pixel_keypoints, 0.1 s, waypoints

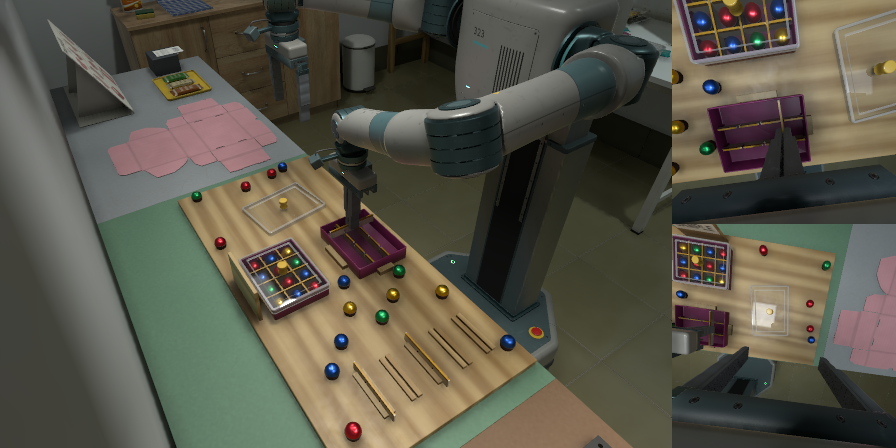R -111 -295 1175, 3 77 64, -52 -53 66, 128. L 39 -5 1136, 3 77 64, -53 -53 66, 2. Base. Camera 791, -3 -77 -64

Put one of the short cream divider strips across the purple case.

R450251500469339500442307500 L515438505514497502517502507 B500500500
